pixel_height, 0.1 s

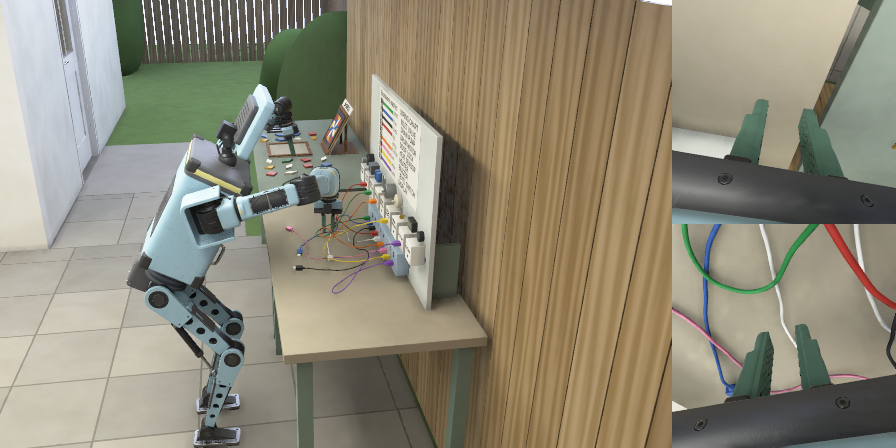R -30 1105 2416, -1 98 -20, 100 0 -9, 22. L -194 907 2844, 20 98 3, -14 0 99, 30. Base. Camera 1160, 0 41 91, 100 0 0

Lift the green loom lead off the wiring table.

R327236027500502500500 L292150253 B500500500
